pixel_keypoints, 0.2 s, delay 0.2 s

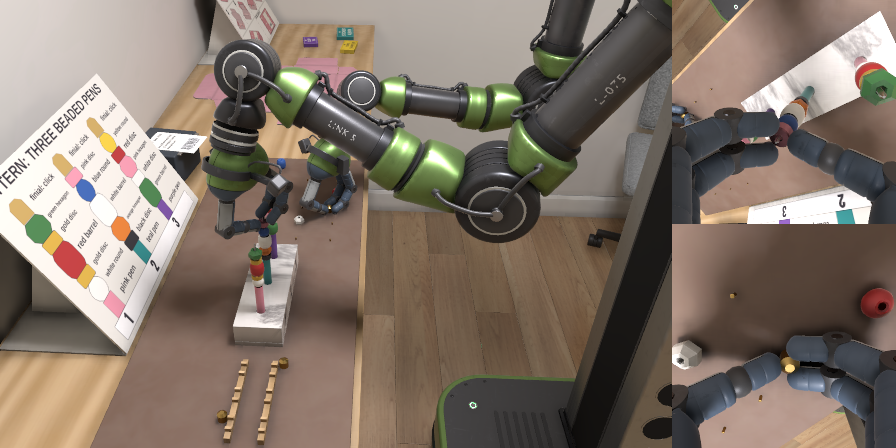R -16 -22 1182, -2 84 55, 72 -37 59, 3, tips 0 -10 129, 12 10 130, -12 9 130. L -107 1 892, 21 65 73, -66 65 -39, 5, tips 0 11 129, 12 -12 130, -12 -11 130. Base. Camera 666, 0 -82 -57

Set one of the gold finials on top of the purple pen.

R492389493488476495494471492t500501500i500498499m500499499 L398410500421505501430492499t500499499i500502499m500502499 B500500500
